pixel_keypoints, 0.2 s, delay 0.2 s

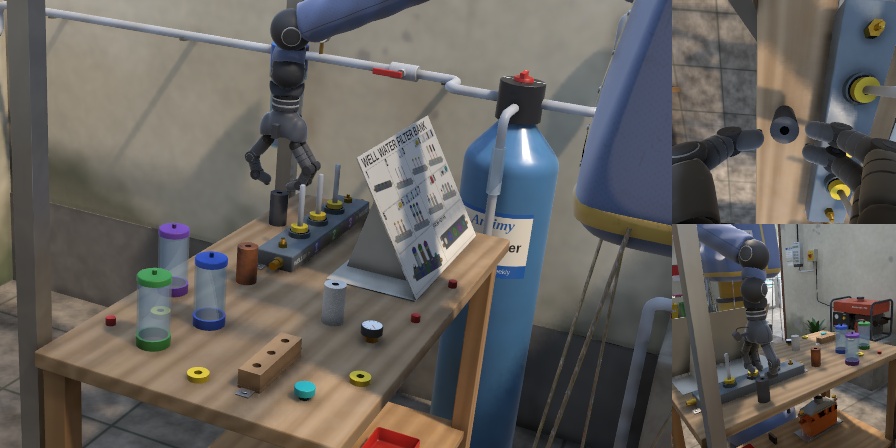R -128 -87 2229, -9 93 35, 91 22 -34, 46, tips 0 -35 159, 15 33 160, -15 33 160. Base. Camera 798, 8 -93 -35

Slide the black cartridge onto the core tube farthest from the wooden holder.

R446391506430462506453470507t500502499i500497499m500496499 B500500500
